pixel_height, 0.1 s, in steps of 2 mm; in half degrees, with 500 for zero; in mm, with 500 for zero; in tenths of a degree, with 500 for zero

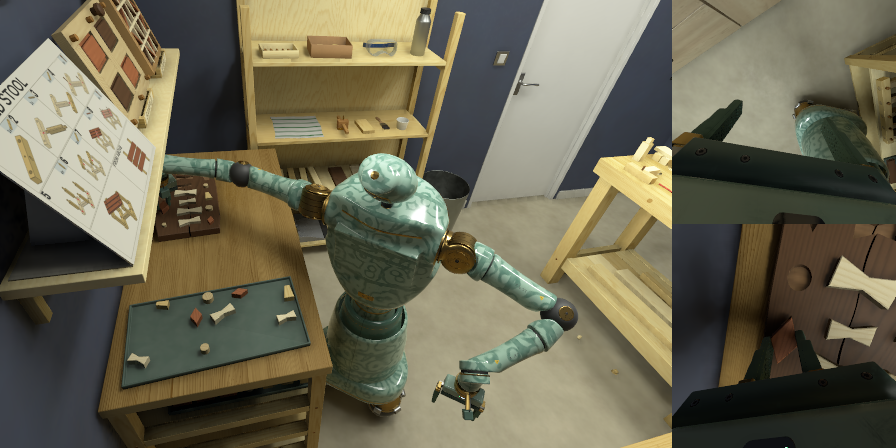R -592 947 1184, -15 98 16, 73 0 68, 32. L 454 1167 549, 0 100 0, -90 0 43, 110. Base. Camera 1869, 5 64 76, 100 -8 0

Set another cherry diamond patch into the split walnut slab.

R162204458500500500468 L453406351 B500500500
